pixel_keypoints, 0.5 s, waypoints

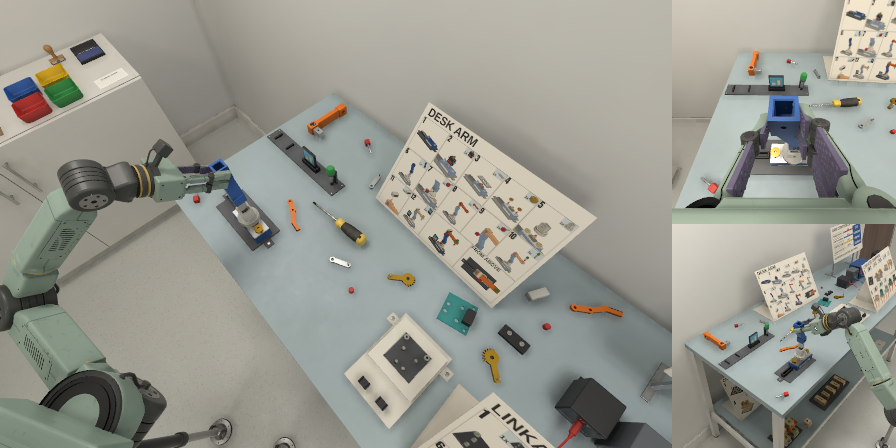R -275 -114 741, 64 -20 74, 66 63 -41, 32. Base. Camera 795, -5 -50 -86

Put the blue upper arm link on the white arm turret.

R331438518381426507385434524 B500500500
